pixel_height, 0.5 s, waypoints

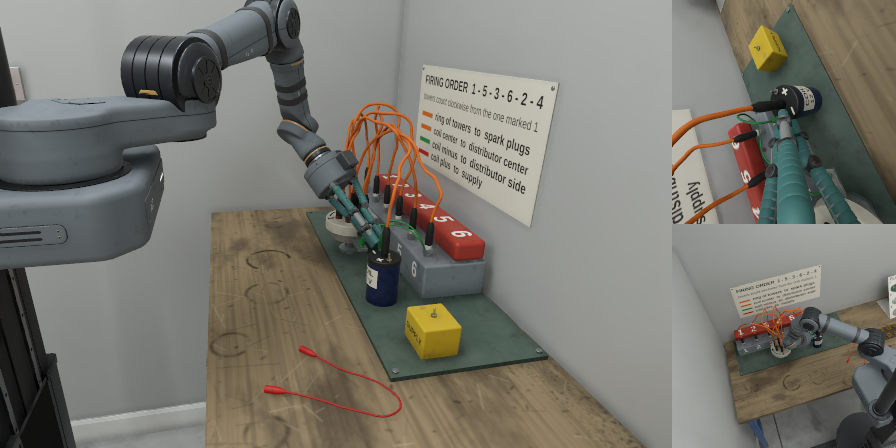R 93 382 886, 58 67 -46, -80 38 -46, 14. Base. Camera 515, 1 37 93, 100 -3 0

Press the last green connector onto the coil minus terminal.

R375237134501500502494 B500500500
